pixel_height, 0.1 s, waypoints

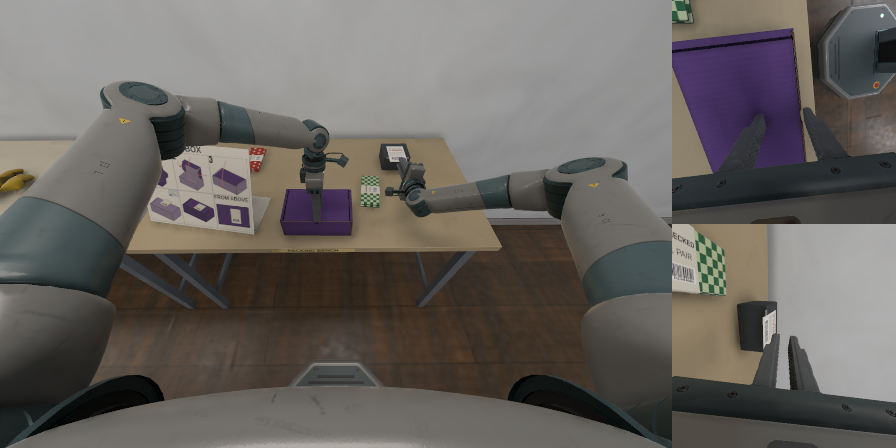R 257 550 728, -1 17 99, 12 -98 17, 14. L -62 582 506, 0 99 -16, 1 -16 -99, 59. Base. Head 0 52. Camera 685, 0 79 61, 100 0 0

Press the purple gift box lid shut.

R403158135500497486500 L317211098498500500499 B500500500 E502500
